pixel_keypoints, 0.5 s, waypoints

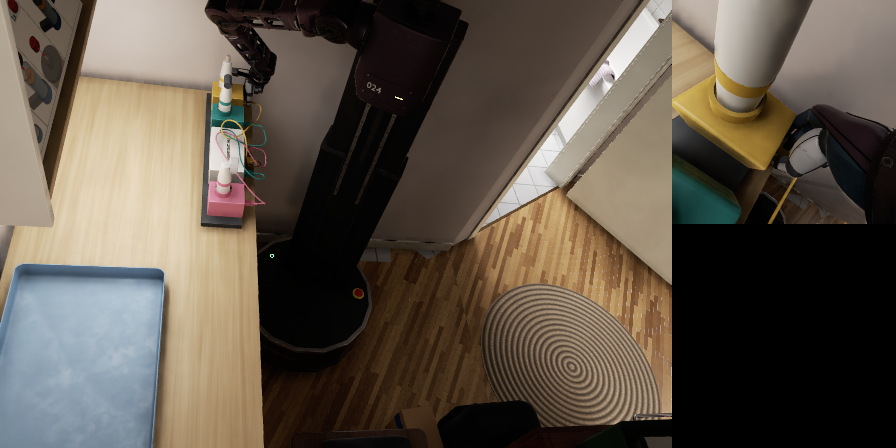R -281 -390 1823, -27 76 59, -17 -64 75, 14, tips 11 27 104, 19 55 105, 3 53 105, -8 36 47, -18 35 43. Base. Camera 1290, 24 -59 -77

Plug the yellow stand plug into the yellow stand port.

R433247485426308479425293493t501482500i500516500m501517500r500499503l500498504 B500500500
